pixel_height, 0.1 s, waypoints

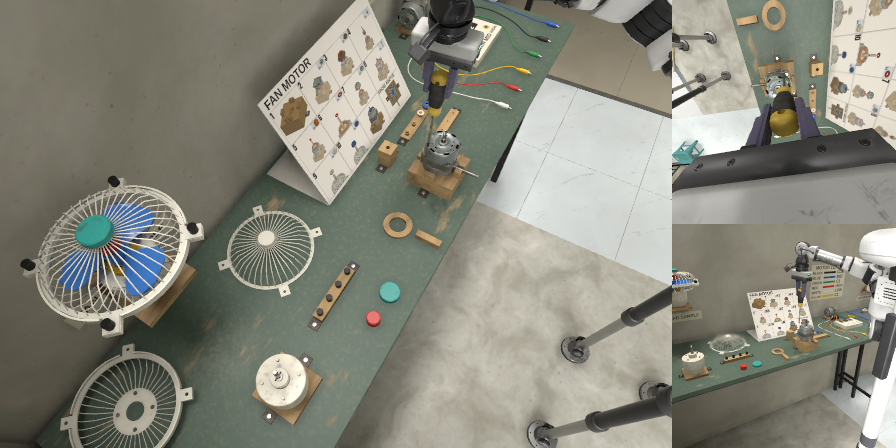R 154 606 638, 0 100 0, -89 0 46, 31. Base. Camera 913, -5 87 50, 100 6 0

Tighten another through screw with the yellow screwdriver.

R434086305500463500490 B500500500
